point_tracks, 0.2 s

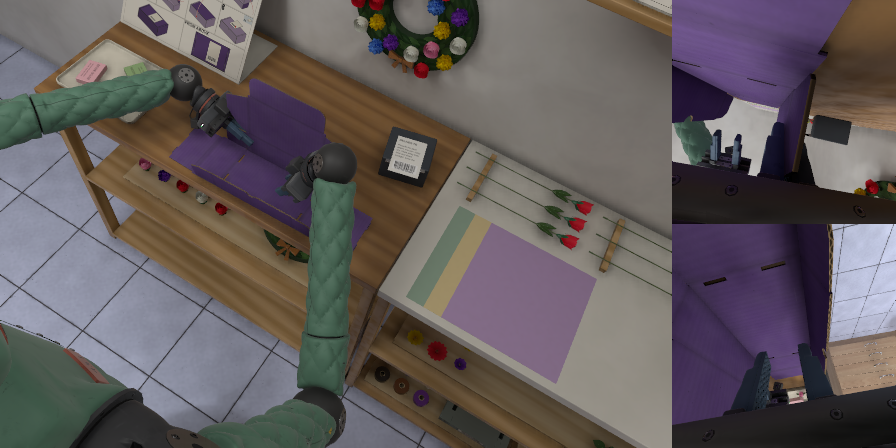R -115 -90 1315, -54 14 83, -51 73 -46, 31. L -215 -211 1433, 75 64 16, 51 -71 49, 3. Base. Camera 1987, 10 -51 -85
0: (311.7, 173.0, 1.215)
1: (291.1, 176.3, 1.326)
2: (278.8, 191.7, 1.303)
10: (211.2, 106.1, 1.414)
11: (251.6, 135.6, 1.439)
12: (246.3, 141.3, 1.428)
base: (0.000, 0.000, 0.000)

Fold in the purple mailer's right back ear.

0: (333.4, 183.0, 1.203)
1: (308.7, 184.6, 1.312)
2: (296.6, 200.1, 1.287)
10: (211.6, 106.0, 1.414)
11: (251.6, 135.8, 1.438)
12: (246.8, 141.0, 1.428)
